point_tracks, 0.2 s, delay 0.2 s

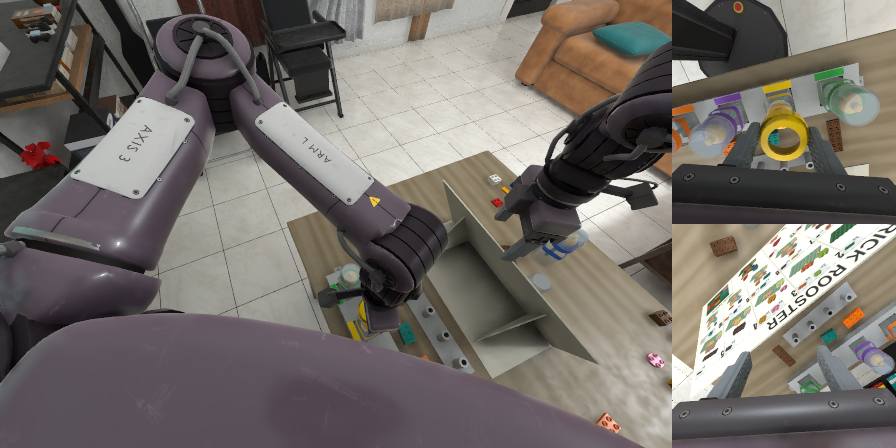R 311 20 459, 0 54 84, -21 82 -53, 76. L 72 176 513, 0 53 85, -9 -84 53, 54. Base. Head 14 57. Camera 718, 0 -54 -84
0: (553.8, 191.5, 0.357)
1: (501.7, 212.7, 0.484)
2: (509.1, 257.1, 0.434)
10: (379.2, 291.6, 0.411)
11: (367.3, 291.3, 0.532)
12: (373.4, 328.7, 0.493)
base: (0.000, 0.000, 0.000)
head: (0.250, 1.001)

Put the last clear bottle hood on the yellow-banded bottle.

0: (622.0, 196.2, 0.375)
1: (552.2, 215.3, 0.502)
2: (571.1, 259.0, 0.451)
10: (383.2, 296.6, 0.419)
11: (371.3, 296.6, 0.539)
12: (377.2, 330.7, 0.503)
